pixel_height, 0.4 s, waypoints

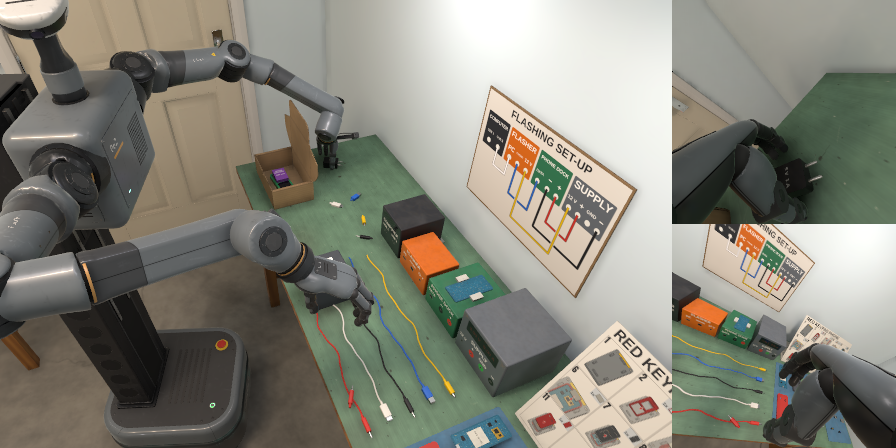R -3 668 499, 1 100 0, 100 -1 3, 59, tips 17 9 124, 27 85 125, 6 85 125, -16 85 121. L -23 964 1369, 0 100 0, 12 0 -99, 70, tips 17 -4 124, 27 -90 125, 6 -90 125, -16 -90 121. Base. Camera 990, 0 68 73, 100 0 0

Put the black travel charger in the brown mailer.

R335305322500500500501t500500500i500500500m500500500r500500500 L330161011500500500501t500501500i500499500m500500500r500500500 B500500500
